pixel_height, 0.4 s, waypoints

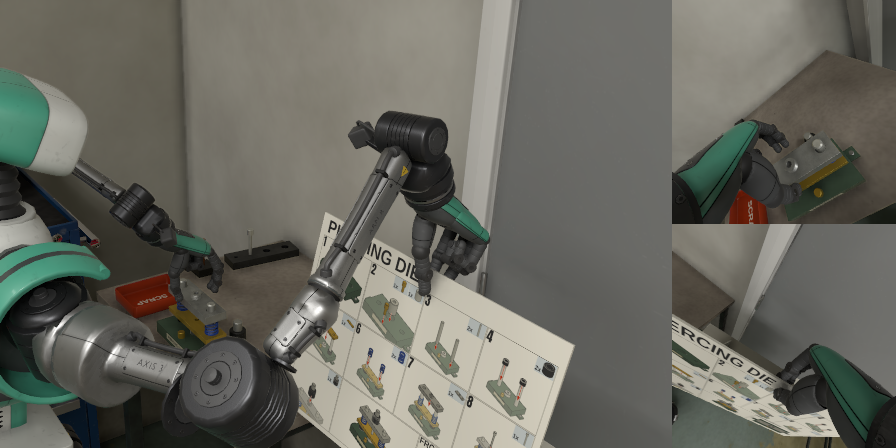R 139 504 931, -14 98 -12, 79 18 59, 0, tips 16 39 124, 25 50 126, 7 51 124, -10 43 56, -22 42 51. L -235 790 1406, 2 100 1, -81 2 -59, 55, tips 15 -12 124, 24 -82 125, 6 -82 126, -10 -40 64, -21 -39 58. Base. Camera 907, 2 42 91, 100 -4 0

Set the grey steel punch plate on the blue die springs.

R429282405t509536480i492479489m497486491r500499500l501499501 L195282132500500500501t500500500i500499500m500499500r500500502l500500501 B500500500
